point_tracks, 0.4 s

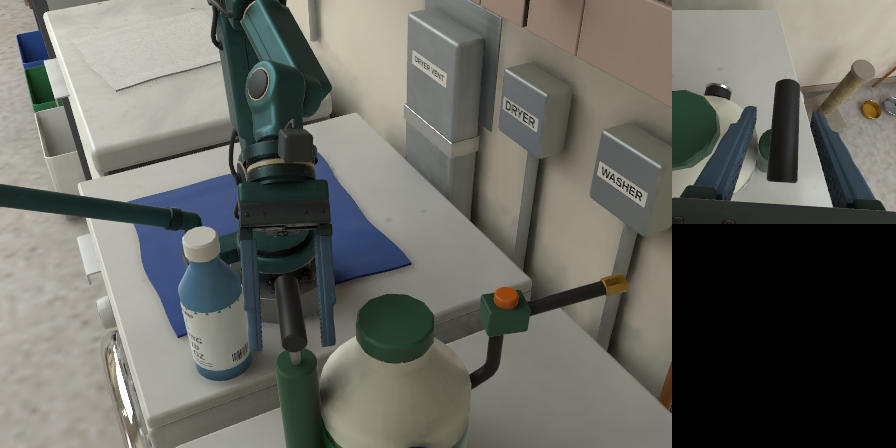R -39 99 639, 8 98 -19, -99 5 -14, 52. Camera 702, -4 -80 -59
0: (282.3, 203.1, 0.661)
1: (331.1, 331.8, 0.644)
2: (249.9, 337.7, 0.634)

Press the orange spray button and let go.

0: (281.1, 180.3, 0.662)
1: (329.9, 308.3, 0.645)
2: (248.7, 313.9, 0.634)
